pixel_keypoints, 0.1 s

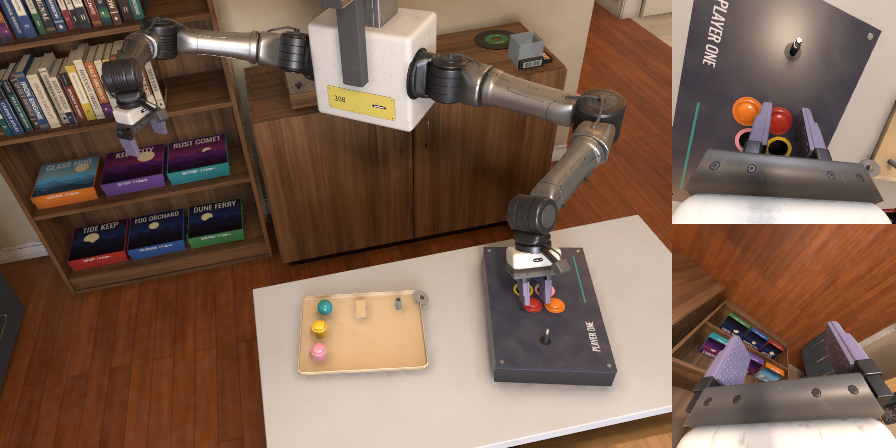R -470 -209 1465, 10 76 65, -43 62 -66, 94. L 405 147 1206, 11 96 26, -99 11 2, 30. Base. Camera 1860, -10 -74 -66

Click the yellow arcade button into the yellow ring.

R295308500 L676517495665603495689600494 B500500500
